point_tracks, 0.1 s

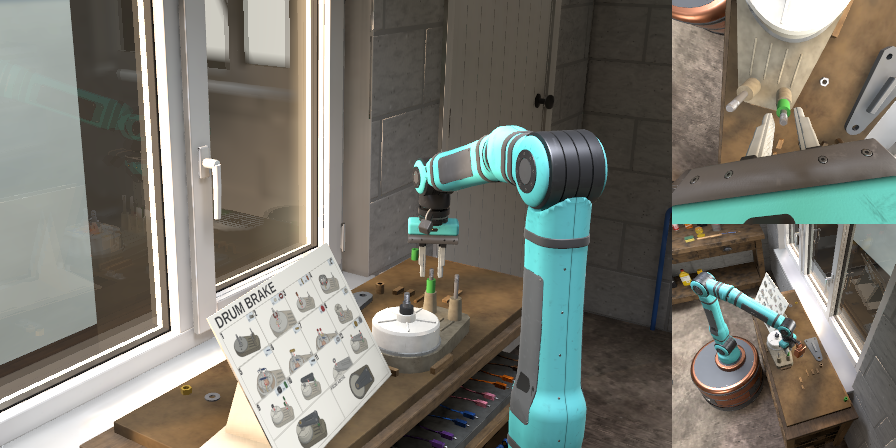R 217 107 1945, 0 95 31, -100 -3 8, 29. Base. Camera 1564, 1 -95 -31
0: (432.5, 219.8, 1.908)
1: (441.3, 270.4, 1.943)
2: (419.7, 269.7, 1.947)
base: (0.000, 0.000, 0.000)

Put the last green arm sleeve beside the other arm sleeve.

0: (432.1, 196.4, 1.921)
1: (440.8, 247.2, 1.956)
2: (419.4, 246.3, 1.961)
